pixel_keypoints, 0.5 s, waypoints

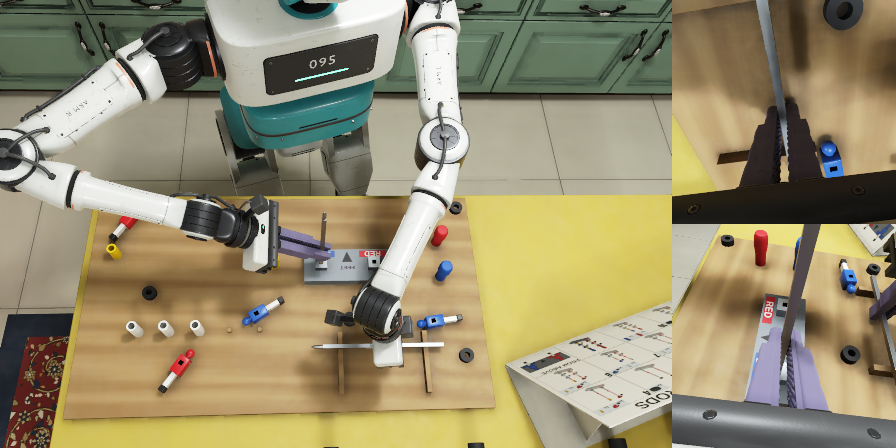R -25 54 1074, 79 24 56, 3 90 -43, 7. L 119 241 1080, 21 41 89, -3 -90 43, 7. Base. Camera 1103, 5 -43 -90

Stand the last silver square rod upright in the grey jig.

R425515488478521492478552485 L553653480560669481561684484 B500500500
